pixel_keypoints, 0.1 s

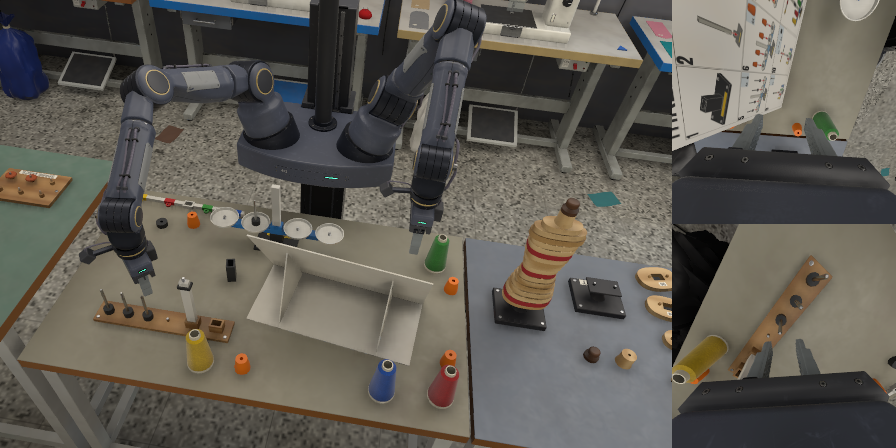R -449 141 1206, -5 71 71, -56 -60 56, 33. L 185 34 1214, -6 71 70, 15 -69 71, 60. Base. Camera 1099, 6 -71 -70

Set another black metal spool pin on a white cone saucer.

R293543494308606494299584493 L586464500578503500576539500 B500500500
